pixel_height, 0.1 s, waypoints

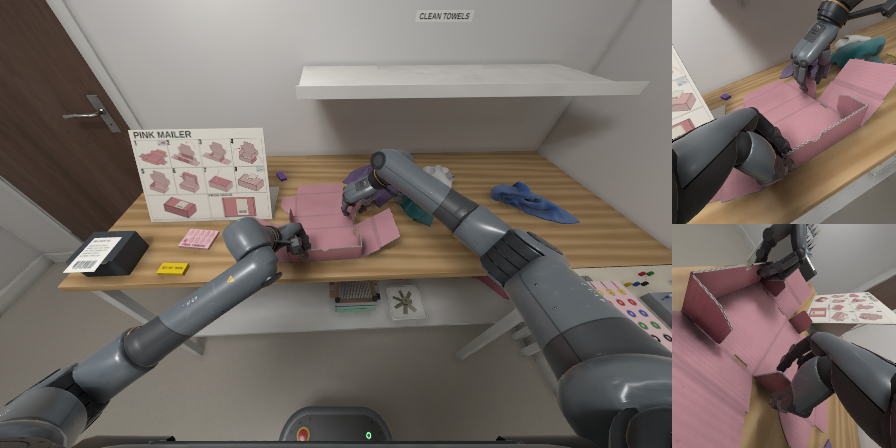R 60 513 562, -2 97 26, -100 0 -9, 17, tips 17 23 124, 26 69 125, 6 43 75, -13 40 66. L -87 509 386, 34 94 0, -5 2 -100, 0, tips 17 -38 123, 24 -52 124, 6 -51 122, -13 -50 121. Base. Head 0 46. Camera 564, 0 72 70, 100 0 0

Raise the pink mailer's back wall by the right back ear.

R353209051500500500490t500507500i500494500m500500500r500500500 L304252049498501500500t502479491i499515493m500505498r500501499 B500500500 E499500
